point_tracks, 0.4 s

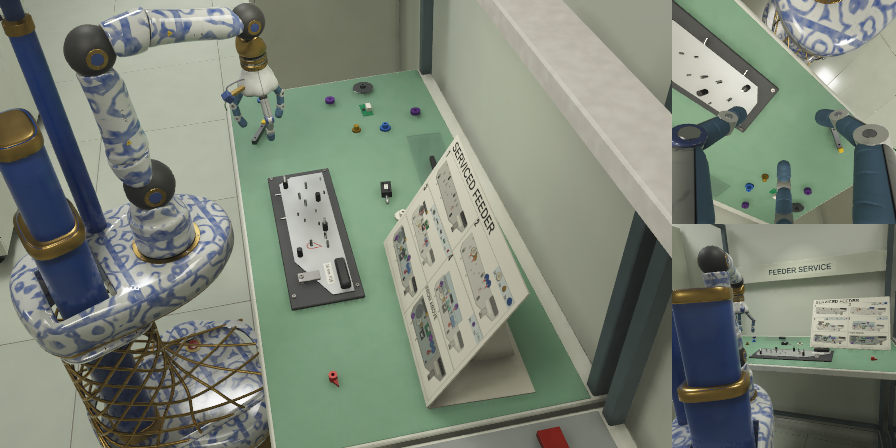R -167 -235 1683, 7 74 67, -35 -61 71, 85, tips 0 -55 147, 42 24 147, -42 24 147. Base. Camera 1093, -7 -74 -67
0: (255.4, 75.7, 1.602)
1: (269.3, 133.0, 1.645)
2: (256.6, 109.9, 1.720)
3: (0.000, -0.055, 0.147)
4: (0.042, 0.024, 0.147)
5: (-0.042, 0.024, 0.147)
base: (0.000, 0.000, 0.000)

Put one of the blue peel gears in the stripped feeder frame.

0: (254.2, 69.8, 1.646)
1: (264.3, 122.5, 1.701)
2: (258.9, 106.3, 1.753)
3: (0.000, -0.040, 0.142)
4: (0.025, 0.015, 0.133)
5: (-0.025, 0.015, 0.133)
